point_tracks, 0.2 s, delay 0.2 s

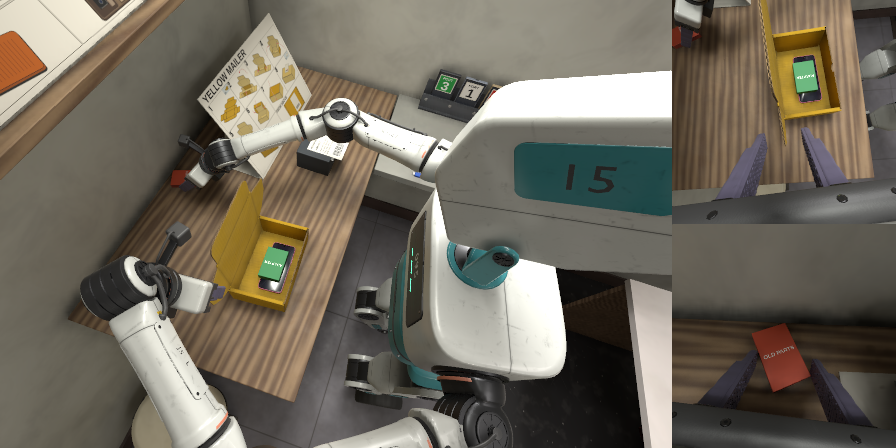R -439 -144 1002, -63 11 77, 42 -79 46, 77. L -259 127 645, 0 20 98, 97 25 -5, 50. Base. Camera 874, 9 -46 -88
0: (204.5, 166.6, 0.909)
1: (182.1, 187.7, 0.980)
2: (201.6, 165.0, 1.024)
10: (174.8, 286.9, 0.528)
11: (220.8, 291.8, 0.644)
12: (187.1, 282.7, 0.647)
base: (0.000, 0.000, 0.000)

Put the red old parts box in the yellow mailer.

0: (204.5, 166.6, 0.908)
1: (183.1, 186.5, 0.981)
2: (200.6, 166.1, 1.021)
10: (174.8, 287.0, 0.527)
11: (220.8, 291.8, 0.644)
12: (187.1, 282.7, 0.647)
